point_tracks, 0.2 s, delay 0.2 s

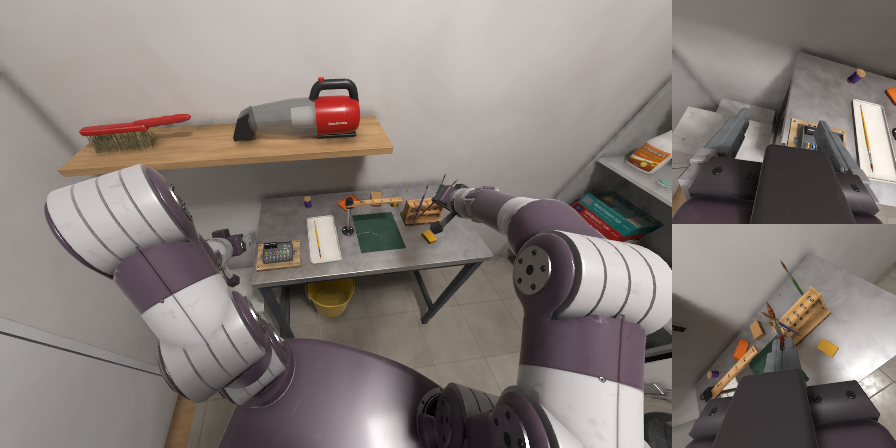R 318 -74 694, 2 -15 99, 86 51 6, 4. L -309 46 691, -12 -16 98, 98 -16 9, 94. Base. Camera 1441, 0 -66 -75
0: (457.8, 201.1, 0.575)
1: (434.4, 197.0, 0.693)
2: (441.0, 201.0, 0.694)
10: (219.7, 248.5, 0.573)
11: (253.6, 234.8, 0.696)
12: (215.8, 241.1, 0.685)
base: (0.000, 0.000, 0.000)

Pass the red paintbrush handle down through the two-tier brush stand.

0: (477.6, 185.4, 0.605)
1: (448.5, 184.6, 0.721)
2: (454.4, 184.8, 0.723)
10: (219.9, 248.3, 0.573)
11: (253.7, 234.7, 0.696)
12: (215.9, 241.0, 0.686)
